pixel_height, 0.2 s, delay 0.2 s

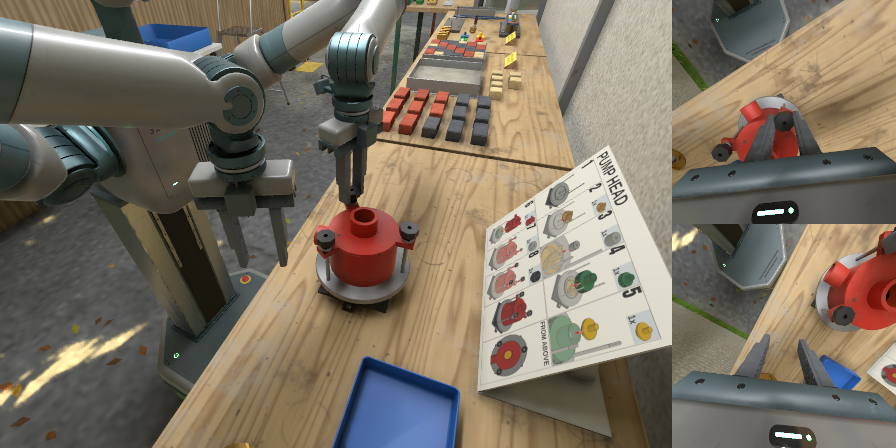R -126 395 366, 0 100 0, 100 0 2, 52. L 22 414 563, 0 100 0, 67 0 74, 32. Base. Camera 586, -2 67 75, 100 2 0

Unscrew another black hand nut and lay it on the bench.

R263256191 L351190176500382500490 B500500500
